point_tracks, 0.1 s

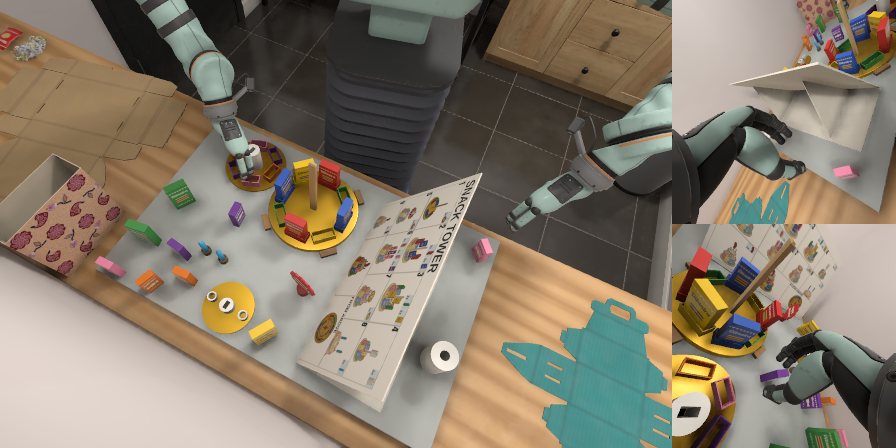R -208 -131 818, -12 48 87, 43 81 -39, 36, tips 12 15 105, 20 63 105, 5 63 105. L 340 -14 672, -5 43 90, 83 -48 27, 36, tips 13 -15 105, 21 -63 106, 5 -64 106. Base. Camera 825, 4 -43 -90
0: (234.7, 125.0, 0.714)
1: (236.7, 154.4, 0.829)
2: (245.0, 173.3, 0.807)
3: (0.012, 0.015, 0.105)
4: (0.020, 0.063, 0.105)
5: (0.005, 0.063, 0.105)
10: (562.5, 180.5, 0.563)
11: (533.5, 208.2, 0.679)
12: (511.9, 223.0, 0.664)
13: (0.013, -0.015, 0.105)
14: (0.021, -0.063, 0.106)
15: (0.005, -0.064, 0.106)
base: (0.000, 0.000, 0.000)

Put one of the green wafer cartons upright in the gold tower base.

0: (217.7, 126.1, 0.714)
1: (214.5, 157.1, 0.822)
2: (223.4, 175.9, 0.802)
10: (562.7, 180.4, 0.563)
11: (533.6, 208.2, 0.679)
12: (512.0, 223.0, 0.664)
